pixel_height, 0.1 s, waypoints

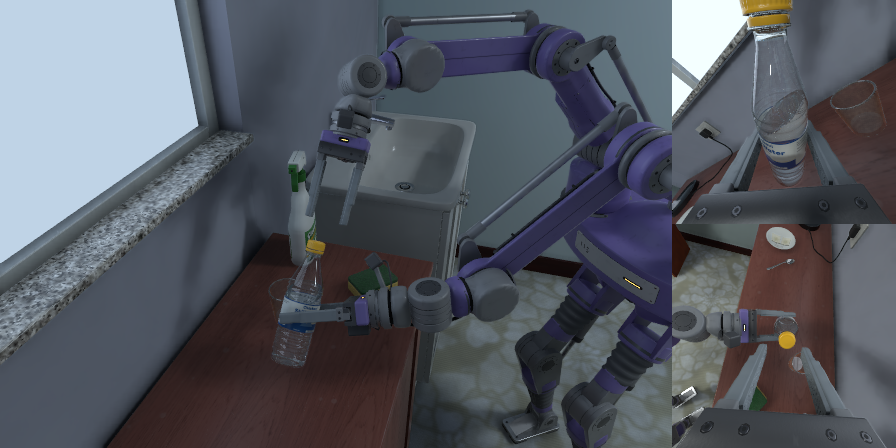R -26 457 708, -27 82 -51, -95 -13 29, 50. L -91 607 618, -98 16 9, 17 56 81, 55. Camera 728, -1 56 83, 100 2 0

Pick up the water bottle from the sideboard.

R323221259 L291314122500500500494
